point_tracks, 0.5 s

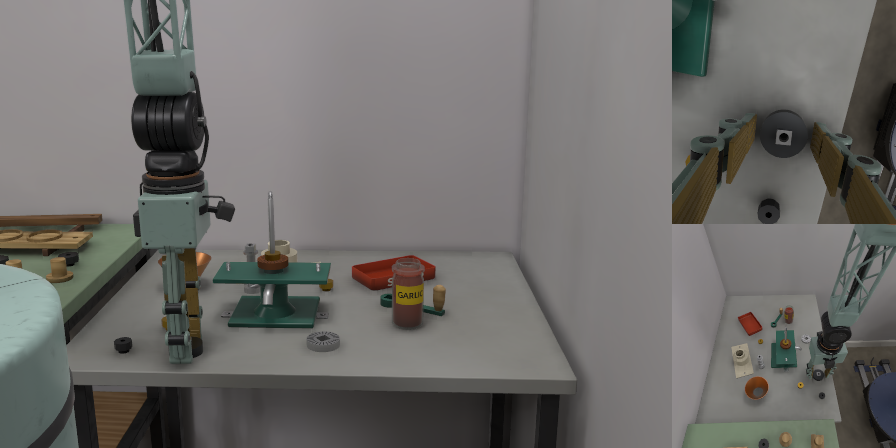R -235 178 1176, 2 96 27, -1 27 -96, 67. Base. Camera 512, -1 -96 -27
0: (179.1, 263.8, 1.144)
1: (190.2, 325.5, 1.218)
2: (178.8, 348.5, 1.135)
base: (0.000, 0.000, 0.000)

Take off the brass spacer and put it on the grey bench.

0: (178.3, 221.9, 1.129)
1: (188.8, 289.0, 1.194)
2: (179.0, 305.0, 1.129)
